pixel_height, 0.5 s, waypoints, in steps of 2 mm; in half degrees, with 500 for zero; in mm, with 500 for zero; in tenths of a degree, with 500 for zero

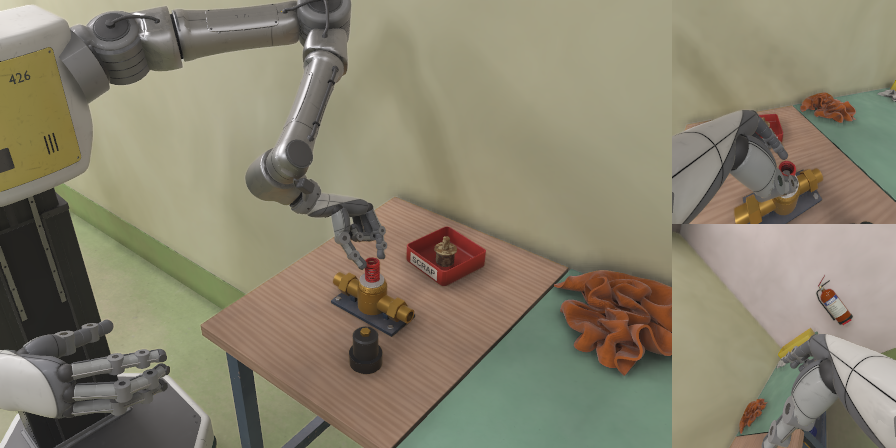R -257 535 577, 71 18 68, 70 -11 -71, 104, tips 9 -10 133, 25 112 135, 7 113 135, -11 113 131. L 38 739 1008, 38 79 -48, -78 0 -62, 16, tips 15 -28 134, 16 -72 135, 7 -49 69, -11 -46 61. Base. Camera 1665, -2 55 83, 100 3 0

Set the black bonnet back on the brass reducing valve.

R126342565500500500500 L369245481500500500506t499504500i500496500m500502510r500502509 B500500500
